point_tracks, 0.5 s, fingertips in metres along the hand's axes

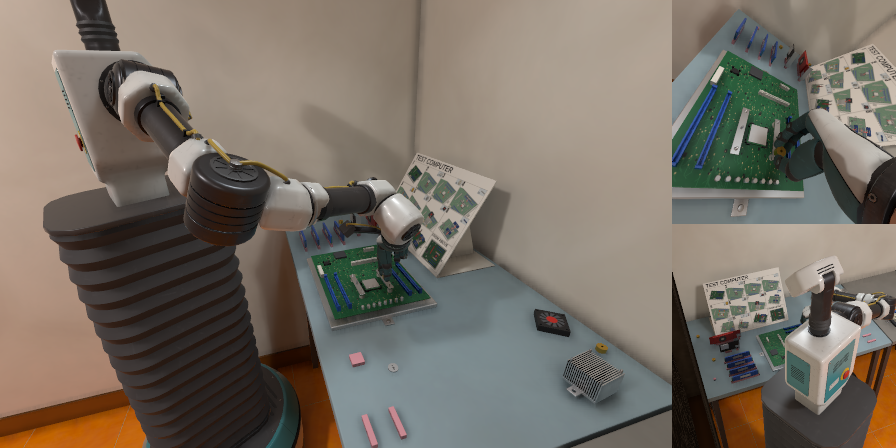R 123 121 762, 6 90 43, 6 -44 90, 8, tips 14 34 123, 24 57 126, 6 58 125, -10 42 56, -22 42 51. Base. Camera 510, -6 -91 -41
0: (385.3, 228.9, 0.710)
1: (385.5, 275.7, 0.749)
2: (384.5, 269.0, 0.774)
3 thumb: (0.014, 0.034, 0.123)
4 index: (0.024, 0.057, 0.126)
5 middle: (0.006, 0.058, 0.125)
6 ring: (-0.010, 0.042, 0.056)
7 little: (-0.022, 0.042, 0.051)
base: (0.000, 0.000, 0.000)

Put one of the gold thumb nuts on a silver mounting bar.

0: (356.9, 221.2, 0.753)
1: (359.5, 264.6, 0.797)
2: (355.4, 261.0, 0.813)
3 thumb: (0.018, 0.048, 0.119)
4 index: (0.022, 0.047, 0.122)
5 middle: (0.006, 0.052, 0.122)
6 ring: (-0.011, 0.043, 0.056)
